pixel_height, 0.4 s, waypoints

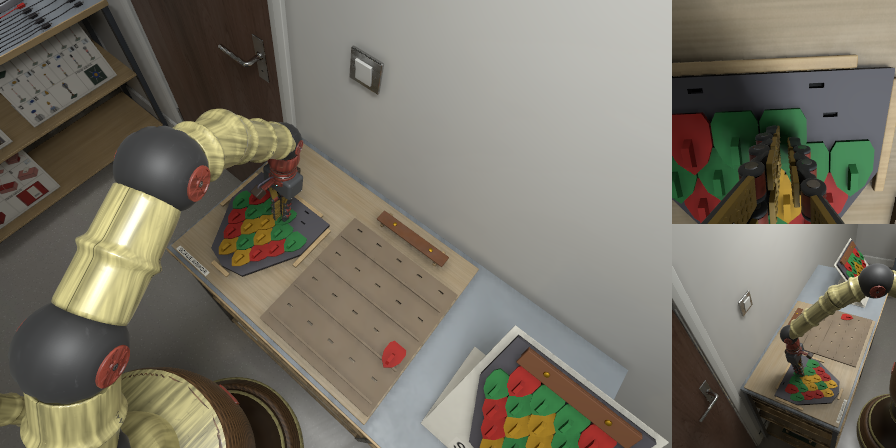R -124 990 542, -9 99 -11, 76 0 -65, 7. Base. Camera 1042, 2 89 46, 100 -2 0

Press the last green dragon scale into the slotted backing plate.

R282214047500500500513 B500500500
